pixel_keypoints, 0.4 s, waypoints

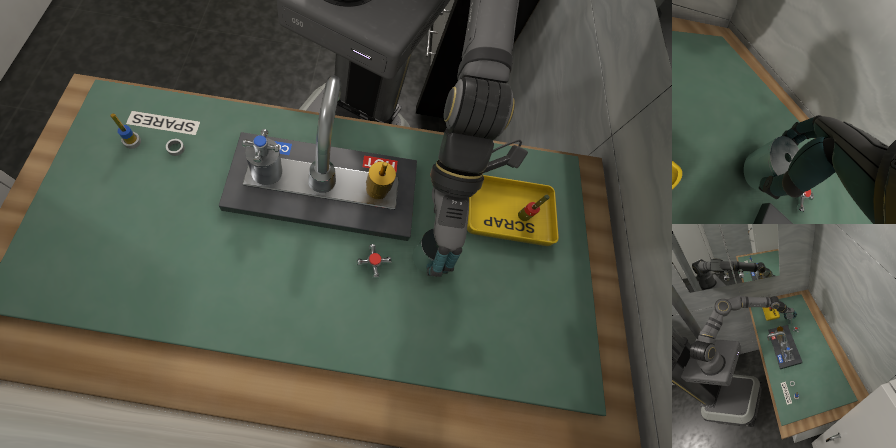R 153 36 585, -5 39 92, -16 91 -39, 46, tips 13 10 104, 20 69 105, 6 70 105. Base. Camera 616, 5 -39 -92

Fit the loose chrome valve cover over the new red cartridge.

R604339361580400386574447392t500514498i500494499m500491498 B500500500
